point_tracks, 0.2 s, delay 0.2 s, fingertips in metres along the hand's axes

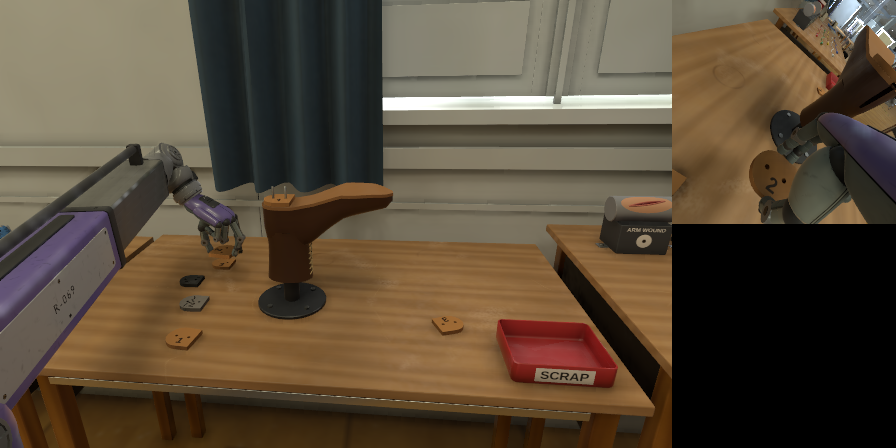R -258 56 1028, 2 94 35, 98 5 -18, 50, tips 16 14 122, 23 82 123, 7 77 123, -8 28 66, -17 31 58. Camera 513, -2 -93 -36
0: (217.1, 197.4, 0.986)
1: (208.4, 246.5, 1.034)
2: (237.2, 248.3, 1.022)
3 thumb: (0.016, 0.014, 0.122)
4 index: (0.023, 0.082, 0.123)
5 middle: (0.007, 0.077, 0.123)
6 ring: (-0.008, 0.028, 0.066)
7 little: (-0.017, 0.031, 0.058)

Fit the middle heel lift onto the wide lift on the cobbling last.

0: (212.6, 151.1, 0.948)
1: (205.9, 206.5, 0.982)
2: (231.6, 203.5, 0.999)
3 thumb: (0.015, 0.025, 0.120)
5 middle: (0.006, 0.066, 0.120)
6 ring: (-0.008, 0.028, 0.064)
7 little: (-0.017, 0.031, 0.057)
